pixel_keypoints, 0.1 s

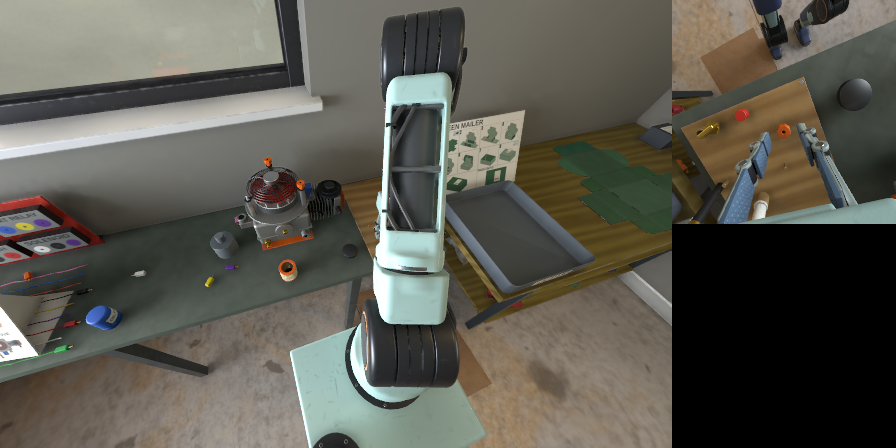R 179 28 859, 0 61 79, -98 14 -11, 47. Base. Camera 1540, 0 -61 -79

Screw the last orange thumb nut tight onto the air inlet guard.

R554481512557511511540515511 B500500500
